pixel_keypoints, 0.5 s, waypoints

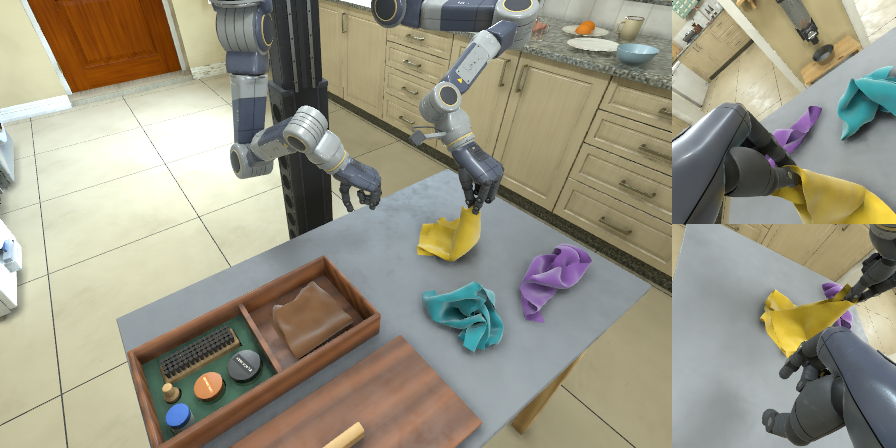R 59 -42 868, 3 76 65, 99 -9 6, 22, tips 15 21 125, 15 73 125, 6 44 74, -10 40 66, -22 39 60. L 301 -33 809, 13 83 54, -60 -36 71, 0, tips 12 -38 126, 17 -49 125, 7 -45 63, -10 -43 56, -22 -42 51. Base. Camera 654, -3 -76 -65

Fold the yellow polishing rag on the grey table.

R528403505519472503534468505t500500499i500500500m500500500r500500499l500500500 L650425501639496503649505495t505474491i504519491m500500500r500500500l500500500 B500500500
